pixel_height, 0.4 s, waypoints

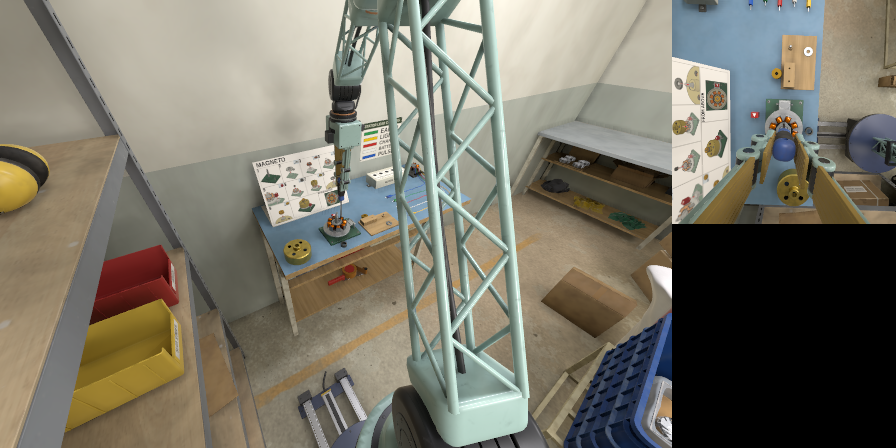R 23 486 841, 0 100 0, 40 0 -92, 31. Base. Camera 745, 0 64 77, 100 0 0

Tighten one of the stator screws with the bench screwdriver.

R341183253500492500471 B500500500
